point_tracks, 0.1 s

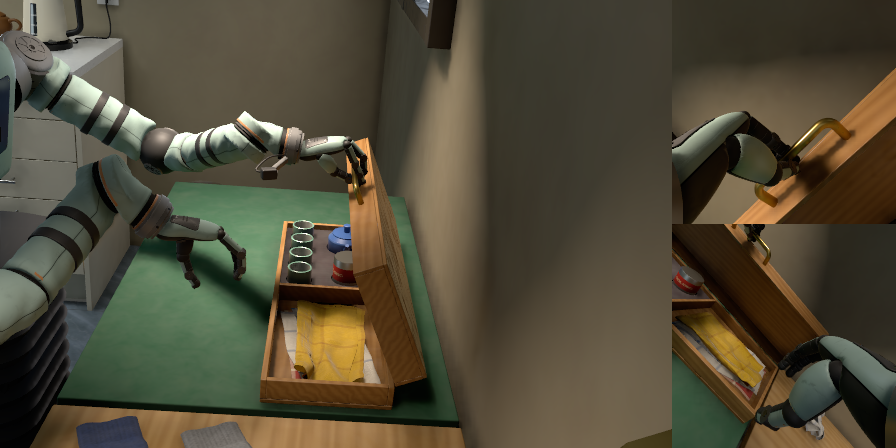R -177 76 1100, 23 88 41, 97 -24 -1, 50, tips 12 8 105, 18 71 106, 3 71 105. L 42 -79 1307, 65 70 30, -76 60 25, 0, tips 13 -34 104, 18 -41 105, 3 -40 103. Base. Camera 1483, 8 -91 -40
0: (189.6, 201.6, 1.050)
1: (191.8, 280.3, 1.100)
2: (237.8, 268.8, 1.099)
3: (0.012, 0.008, 0.105)
4: (0.018, 0.071, 0.106)
5: (0.003, 0.071, 0.105)
10: (313.7, 127.2, 1.270)
11: (354.4, 181.3, 1.309)
12: (363.2, 174.3, 1.304)
13: (0.013, -0.034, 0.104)
14: (0.018, -0.041, 0.105)
15: (0.003, -0.040, 0.103)
base: (0.000, 0.000, 0.000)

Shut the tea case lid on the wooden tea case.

0: (188.8, 201.1, 1.050)
1: (191.0, 279.9, 1.100)
2: (237.2, 268.2, 1.099)
3: (0.013, 0.008, 0.105)
10: (301.4, 128.3, 1.271)
11: (342.3, 182.5, 1.310)
12: (351.1, 175.5, 1.305)
13: (0.015, -0.053, 0.096)
14: (0.016, -0.029, 0.100)
15: (0.003, -0.039, 0.103)
